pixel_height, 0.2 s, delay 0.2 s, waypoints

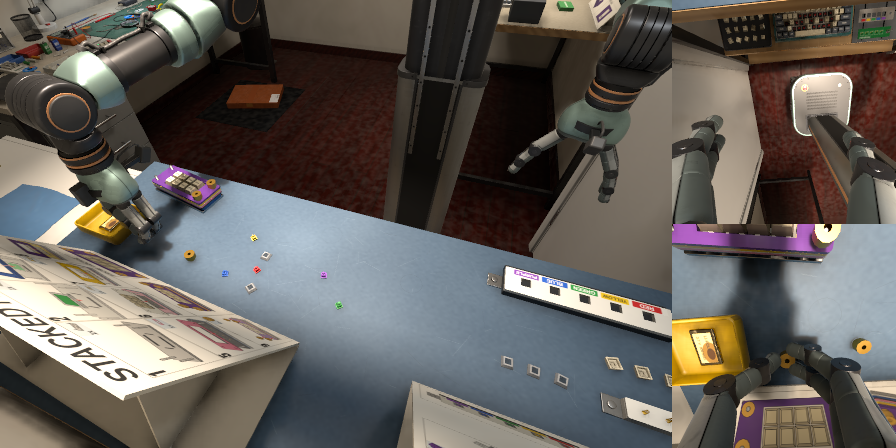R -357 435 385, 0 100 0, 91 0 -42, 6, tips 0 -12 145, 12 11 146, -12 12 146. L 389 409 465, 0 100 1, -87 -1 49, 126, tips 0 75 145, 12 -74 147, -12 -74 147. Base. Camera 471, -2 75 67, 100 3 0

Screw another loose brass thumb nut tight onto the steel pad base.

R130207076500485499494t500512495i500490495m500489496 L558177062 B500501500
